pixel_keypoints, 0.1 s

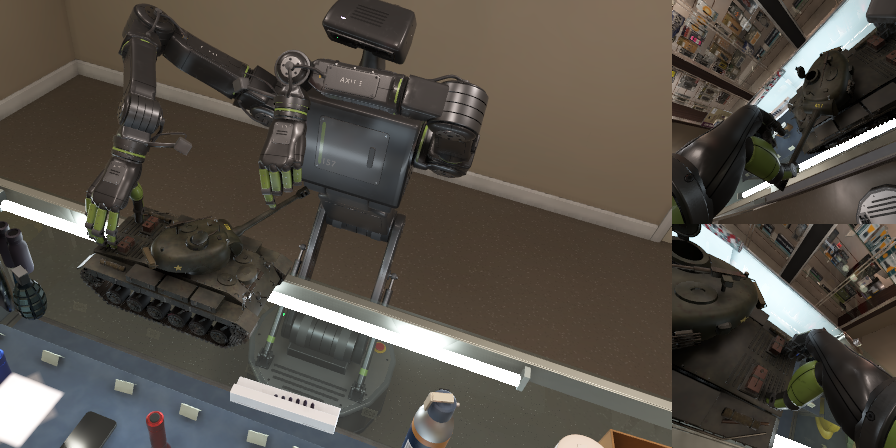R -405 11 1055, -12 76 64, -33 58 -75, 68, tips 15 5 124, 21 88 125, 4 88 125, -12 89 122, -27 90 109. L -108 -58 1028, 2 78 62, 24 -61 76, 31, tips 15 -15 125, 15 -78 125, 6 -43 74, -10 -40 66, -21 -39 59. Camera 855, 13 -75 -65

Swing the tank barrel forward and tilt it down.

R282437506305491508276533505t500500500i500501501m500500500r500500500l500501500 L436389509446459508437483509t500500499i500500500m500500500r500499501l500500500
